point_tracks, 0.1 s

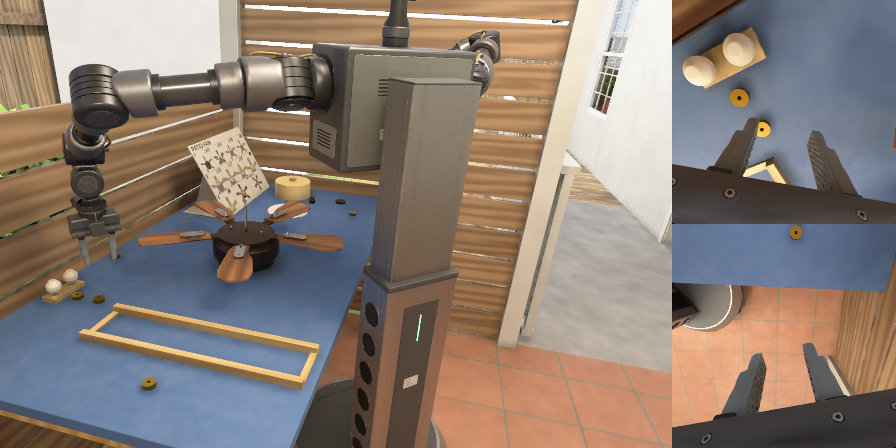R 251 -283 1662, -6 92 39, -3 -39 92, 40. L -613 86 1181, -5 92 38, 80 -20 57, 52. Base. Camera 1436, 6 -92 -39
0: (407.5, 112.4, 1.615)
1: (404.9, 147.6, 1.634)
2: (402.2, 143.7, 1.689)
10: (91.9, 213.2, 1.135)
11: (114.1, 252.8, 1.202)
12: (83.9, 259.4, 1.161)
base: (0.000, 0.000, 0.000)

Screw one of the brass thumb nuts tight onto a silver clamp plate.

0: (407.5, 112.4, 1.615)
1: (404.9, 147.6, 1.635)
2: (402.2, 143.8, 1.690)
10: (71.3, 229.8, 1.117)
11: (92.4, 267.1, 1.192)
12: (65.6, 278.3, 1.134)
